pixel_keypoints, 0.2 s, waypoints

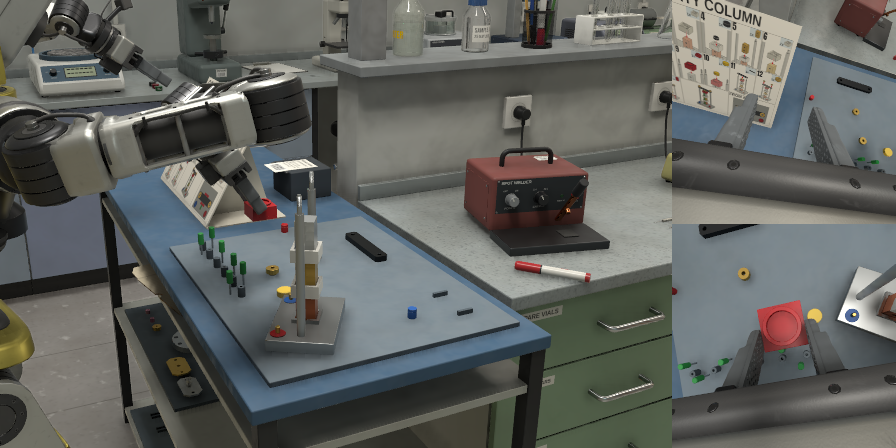R -144 -39 1356, 47 72 51, 44 31 -84, 44. L -359 -298 1576, 68 44 59, 51 30 -81, 54. Base. Camera 607, 0 -94 -34

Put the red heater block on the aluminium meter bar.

R381374472418451466425466466 L274230500
